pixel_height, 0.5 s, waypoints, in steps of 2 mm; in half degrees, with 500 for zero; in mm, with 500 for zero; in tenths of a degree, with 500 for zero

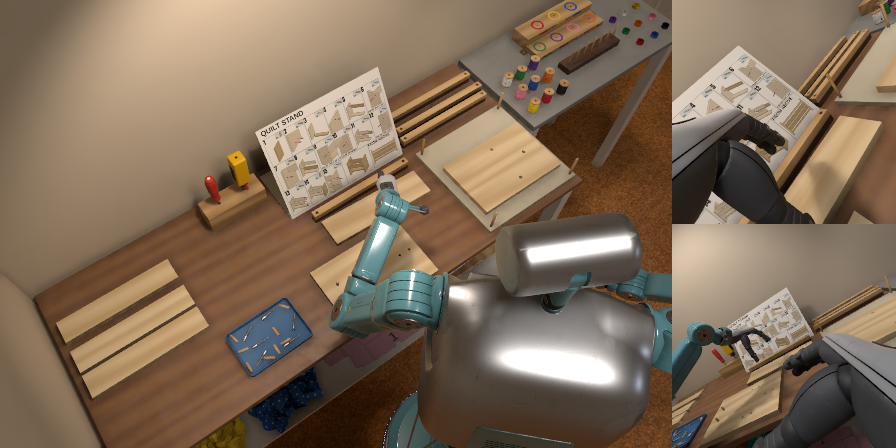R 476 1389 678, -94 26 -23, -24 0 97, 96, tips 15 -12 123, 21 104 125, 4 107 125. L 120 1448 936, 6 98 19, 17 17 -97, 96, tips 15 9 124, 21 -103 125, 4 -103 125. Base. Camera 2397, -2 86 51, 100 2 0

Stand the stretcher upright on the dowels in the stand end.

R536270504500500500499t500501500i500502499m500500500 L378198441478453502500t500500500i500501500m500500500 B500500500
